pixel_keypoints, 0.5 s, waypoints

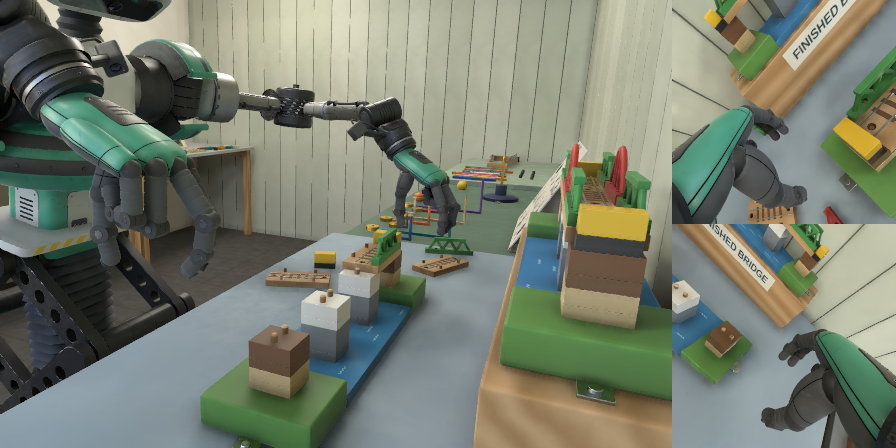R -157 26 421, -2 97 23, 98 7 -21, 65, tips 16 6 124, 24 87 125, 6 86 125, -10 41 65, -21 39 60. L 157 -1 902, 0 97 24, -78 -15 61, 71, tips 15 -4 124, 24 -90 125, 7 -90 125, -10 -41 65, -21 -39 59. Base. Camera 331, 2 -97 -23

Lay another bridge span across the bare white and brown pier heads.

R307330501275538499360550502t500501500i500500500m500500500r500500500l501500500 L609450645587526644624542637t500501500i500499500m500499500r500500501l500500500 B500500500
